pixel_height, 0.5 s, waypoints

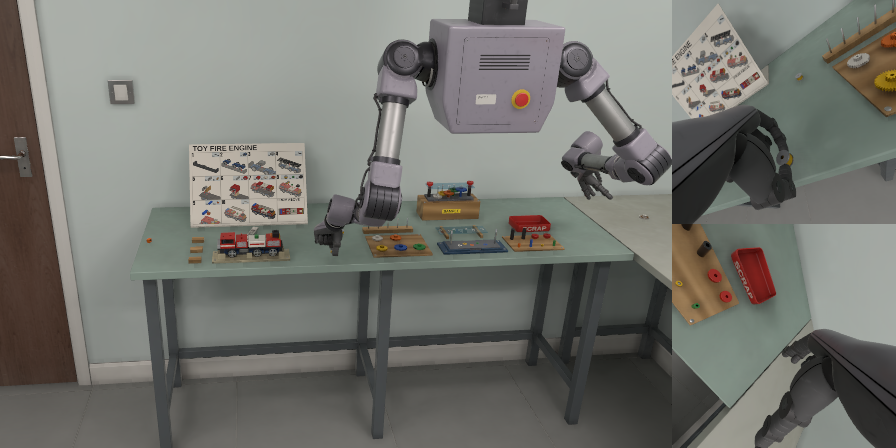R 898 742 2047, 63 76 -15, -14 30 94, 96, tips 15 -12 123, 26 105 124, 5 106 125, -16 106 122, -40 102 103. L 7 902 1892, 0 100 0, 34 0 -94, 6, tips 15 -30 108, 22 -58 110, 5 -44 63, -12 -42 56, -27 -39 52. Base. Camera 934, 1 39 92, 100 -2 0

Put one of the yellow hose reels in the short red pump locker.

R599194192t500500500i500500500r500500500 L309225122500485500494t501493497i500506496m500500500r500500500l500499499 B500500500
